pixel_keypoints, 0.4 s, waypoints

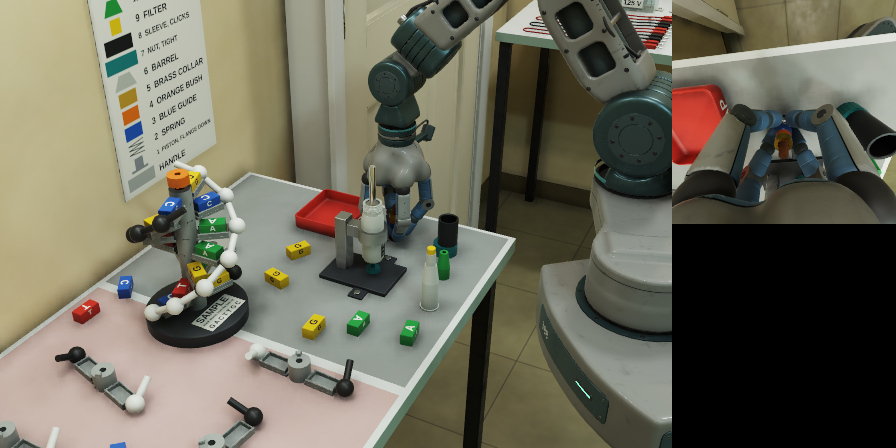R 99 4 1344, 3 86 52, 16 51 -85, 13, tips 0 -16 157, 16 0 157, 0 16 158, -16 0 158. Base. Camera 727, -3 -85 -52

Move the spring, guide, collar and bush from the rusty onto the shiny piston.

R559393494557486490559495498t500506496i488500494m500488494r514500493 B500500500
